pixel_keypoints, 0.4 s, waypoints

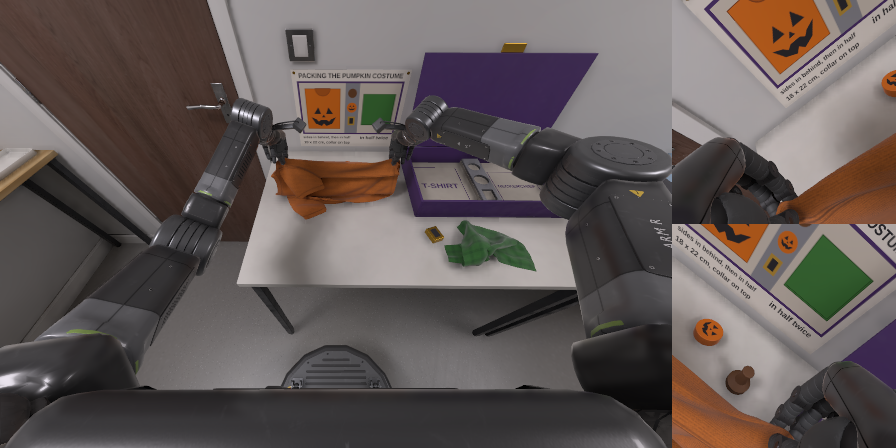R 187 -199 719, 0 61 79, 0 -79 61, 0, tips 17 46 122, 21 59 126, 3 53 125, -13 49 122, -28 51 110. L -173 -202 722, 0 61 80, 0 80 -61, 0, tips 16 -47 121, 22 -59 126, 5 -55 124, -12 -51 122, -28 -53 109. Base. Head 0 52. Camera 1420, 0 -60 -80

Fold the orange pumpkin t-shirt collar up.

R569343454559402461558396462t505534477i498472487m502489494r500500500l500501500 L435342454443400460444395461t505467479i497526488m500510495r500500500l500499500 B500500500 E501500
